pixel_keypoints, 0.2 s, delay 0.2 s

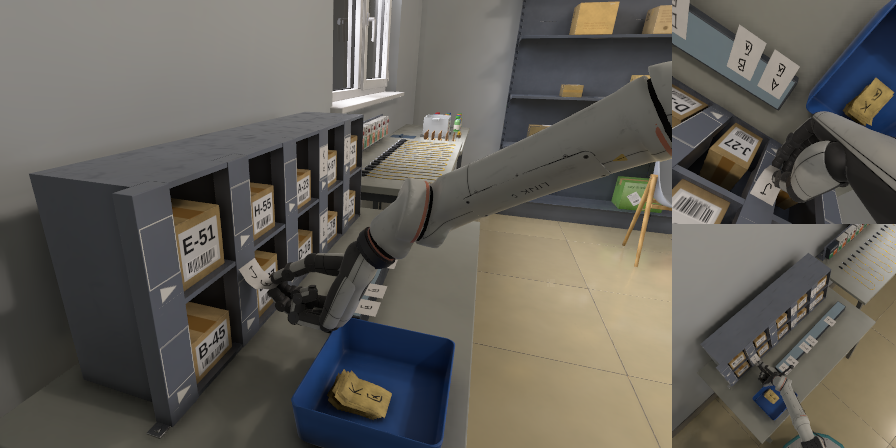R -96 107 709, -92 0 38, 12 96 27, 1, tips 22 54 176, 33 76 177, 9 76 178, -14 58 91, -30 55 82. Base. Camera 485, 1 -93 -36

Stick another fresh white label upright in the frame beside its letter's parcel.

R503585498442590510445602506m500501500r500499501l500500501 B500500500
